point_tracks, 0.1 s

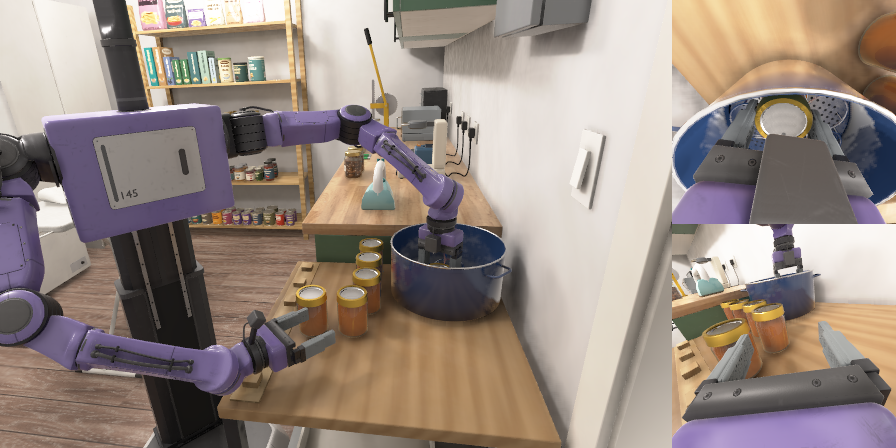R -43 215 821, 81 -25 53, 58 27 -77, 92. L 256 125 976, 5 93 36, -73 -22 65, 71. Base. Camera 586, -5 -93 -36
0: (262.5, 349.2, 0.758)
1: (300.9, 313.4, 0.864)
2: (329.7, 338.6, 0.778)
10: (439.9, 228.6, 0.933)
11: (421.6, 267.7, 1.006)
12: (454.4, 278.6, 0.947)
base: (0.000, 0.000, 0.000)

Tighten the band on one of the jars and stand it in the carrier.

0: (262.4, 349.1, 0.758)
1: (300.8, 313.2, 0.864)
2: (329.5, 338.4, 0.778)
10: (440.0, 228.5, 0.933)
11: (419.0, 266.9, 1.011)
12: (457.5, 279.4, 0.942)
